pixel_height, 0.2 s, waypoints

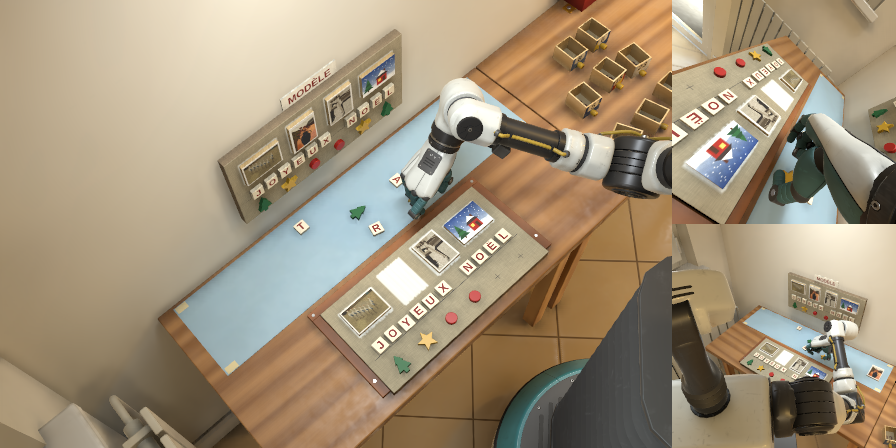R 79 1249 710, 3 100 2, -67 4 -74, 29, tips 16 17 107, 16 77 108, 6 44 74, -10 40 66, -22 39 59. Base. Camera 1298, -7 88 47, 100 8 0

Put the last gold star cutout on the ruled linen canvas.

R421193030498493503497t500502500i501496499m500500500r500500500l500500500 B500500500
